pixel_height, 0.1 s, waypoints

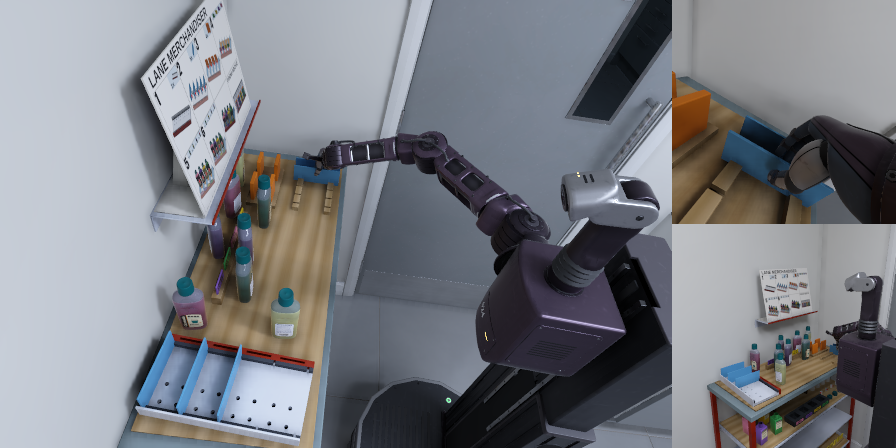R 43 882 1051, -24 96 14, 11 -12 99, 19, tips 13 24 105, 18 55 105, 3 55 105, -11 56 102, -23 57 92. Base. Camera 954, 9 73 68, 99 -12 0

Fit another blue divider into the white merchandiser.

R316171061500500500501t500500500i500500500m500500500r500501500l500501500 B500499500
